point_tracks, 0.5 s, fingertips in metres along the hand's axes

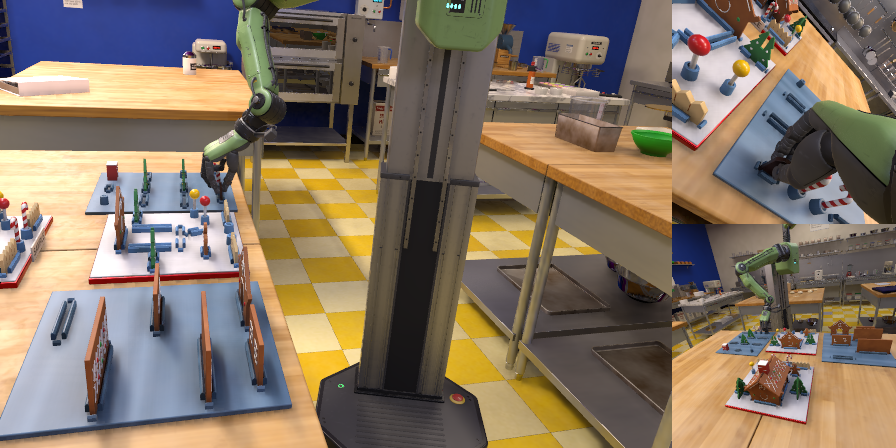R -276 -89 1340, -12 87 48, -96 2 -27, 1, tips 15 39 124, 24 54 126, 6 55 125, -10 40 63. Base. Camera 471, 8 -93 -36
0: (220.1, 138.2, 1.282)
1: (223.7, 185.6, 1.343)
2: (214.8, 185.6, 1.337)
3 thumb: (0.015, 0.039, 0.124)
4 index: (0.024, 0.054, 0.126)
5 middle: (0.006, 0.055, 0.125)
6 ring: (-0.010, 0.040, 0.063)
base: (0.000, 0.000, 0.000)

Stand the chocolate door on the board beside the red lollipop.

0: (222.6, 131.3, 1.273)
1: (224.0, 178.8, 1.336)
2: (215.4, 178.5, 1.330)
3 thumb: (0.017, 0.058, 0.116)
4 index: (0.021, 0.043, 0.122)
5 middle: (0.006, 0.045, 0.120)
6 ring: (-0.010, 0.040, 0.059)
